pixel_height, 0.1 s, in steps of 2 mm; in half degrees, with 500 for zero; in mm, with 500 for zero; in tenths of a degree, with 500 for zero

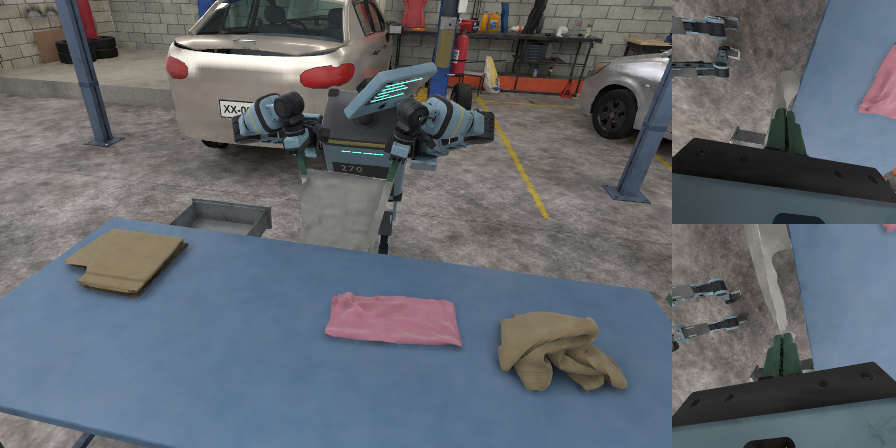R -92 525 1222, 20 98 -4, -22 0 -98, 2. L 180 516 1161, -21 98 5, -21 0 -98, 2. Base. Camera 1588, 1 51 86, 100 -2 0

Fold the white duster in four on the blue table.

R301168534501499504498 L390177535501495500498
